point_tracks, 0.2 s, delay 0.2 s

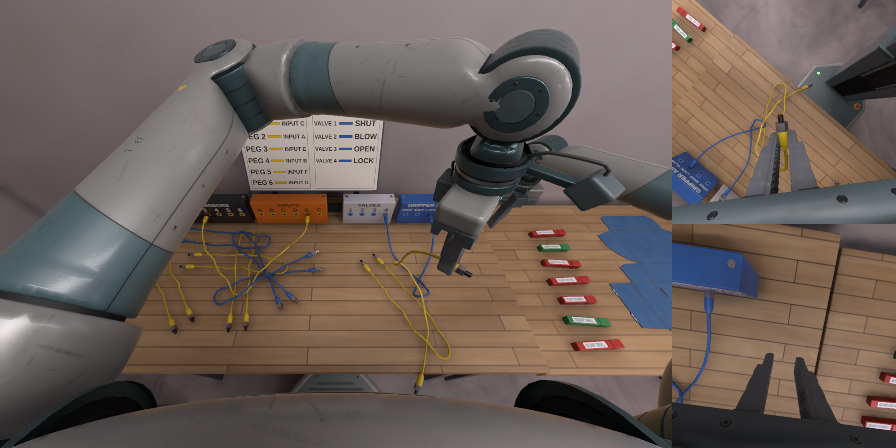R 473 -3 739, 0 61 79, 100 1 0, 30. L 186 62 384, 12 68 72, -66 60 -46, 12. Base. Head 0 52. Camera 701, 0 -61 -79
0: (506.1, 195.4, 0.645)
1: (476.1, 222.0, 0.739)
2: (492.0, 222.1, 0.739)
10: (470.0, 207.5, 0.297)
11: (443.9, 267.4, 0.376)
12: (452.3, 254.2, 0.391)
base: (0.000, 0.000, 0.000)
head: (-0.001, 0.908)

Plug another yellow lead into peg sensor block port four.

0: (506.2, 195.4, 0.644)
1: (476.2, 222.0, 0.739)
2: (492.1, 222.1, 0.739)
10: (494.5, 146.6, 0.229)
11: (469.6, 225.0, 0.317)
12: (463.4, 213.6, 0.330)
